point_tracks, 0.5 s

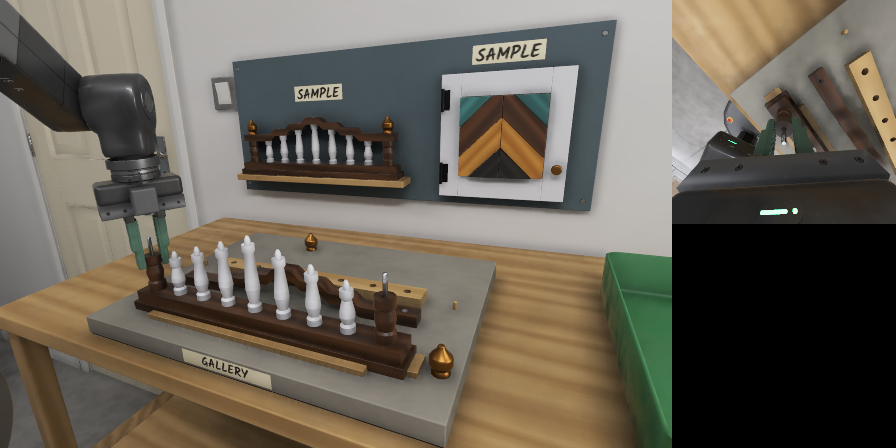R -277 51 617, 5 95 30, 84 -20 51, 22. Camera 327, -5 -95 -30
0: (136.1, 178.2, 0.581)
1: (136.6, 260.0, 0.606)
2: (166.3, 253.1, 0.627)

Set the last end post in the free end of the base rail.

0: (135.8, 175.9, 0.580)
1: (131.1, 259.1, 0.601)
2: (170.8, 250.0, 0.630)
